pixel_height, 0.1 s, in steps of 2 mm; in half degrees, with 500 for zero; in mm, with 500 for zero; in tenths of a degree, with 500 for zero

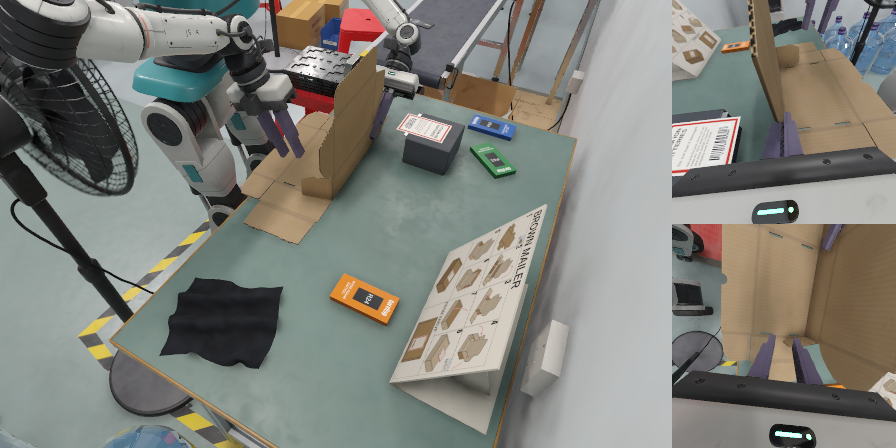R -97 564 703, 33 94 -4, 84 -31 -44, 32. L 88 627 850, -37 58 -72, -89 0 45, 2. Base. Camera 1390, 0 75 66, 100 0 0

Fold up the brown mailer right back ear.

R292135413500499505504 L376124381500498500498 B500500500
